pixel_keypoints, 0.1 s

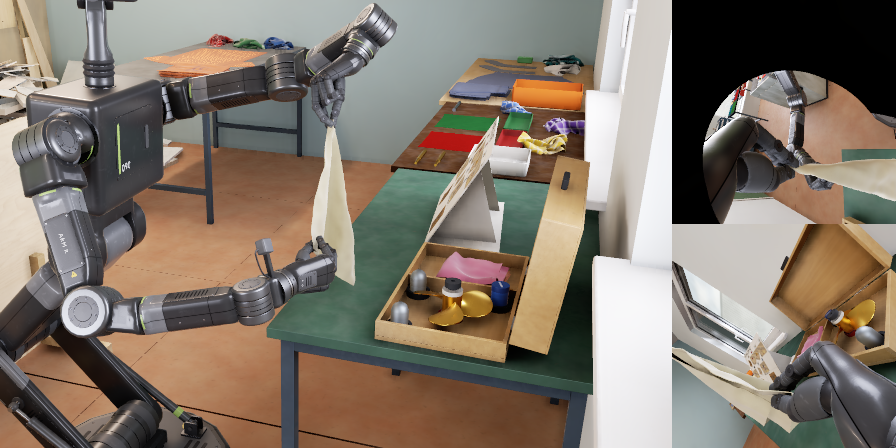R -35 42 1531, 5 -46 89, 100 4 -4, 0, tips 15 37 125, 25 48 125, 8 49 126, -10 43 56, -22 42 51. L -11 -211 1544, 6 100 -1, 94 -5 33, 0, tips 15 -43 125, 26 -49 125, 8 -50 126, -10 -43 56, -22 -42 51. Base. Camera 1556, 2 -93 -36

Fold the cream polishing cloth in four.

R475573495476529496486530496t502522492i496491497m497490494r500500500l501500500 L491259501498346500489346500t502481492i495510495m497509494r500500500l501501501
